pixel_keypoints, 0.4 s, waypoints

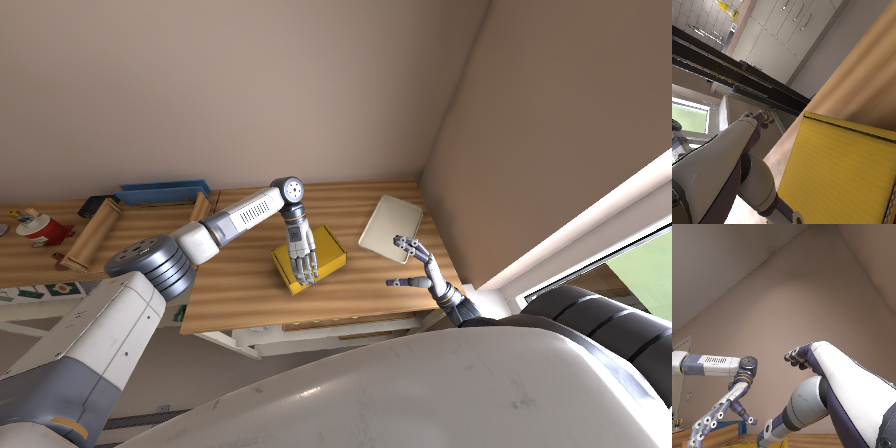R 151 101 578, -95 -18 24, 10 -94 -32, 96, tips 15 -12 123, 21 105 124, 4 106 126, -12 107 122, -28 103 103. L -90 104 692, 27 53 81, -2 -83 55, 96, tips 15 37 106, 21 -130 107, 4 -130 108, -12 -131 104, -30 -123 86. Base. Head -18 53. Camera 740, 0 -60 -80

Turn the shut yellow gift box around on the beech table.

R606573499553586499561526499t500501500i500500500m500500500r500500500l500502499 L431532396449531421457584417t500500500i500500500m500500500r500500500l500499498 B500500500
